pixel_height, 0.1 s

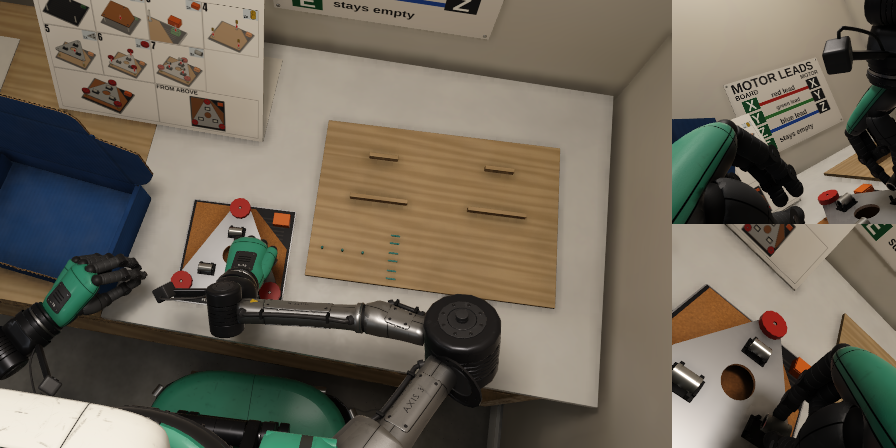R -154 1079 261, 4 100 -1, 12 0 99, 2, tips 15 36 124, 16 60 125, 6 45 63, -10 43 56, -22 42 51. L -334 1012 233, 66 64 40, -36 73 -58, 6, tips 15 -36 124, 24 -57 126, 6 -57 125, -10 -40 66, -21 -39 60. Base. Camera 1146, 0 95 31, 100 0 0

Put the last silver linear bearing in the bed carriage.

R249270063500496500498t502510497i501490497m500499500r499501499l500500500 L134276134500500500501t500500500m500500500r501500500l500500500 B500500500
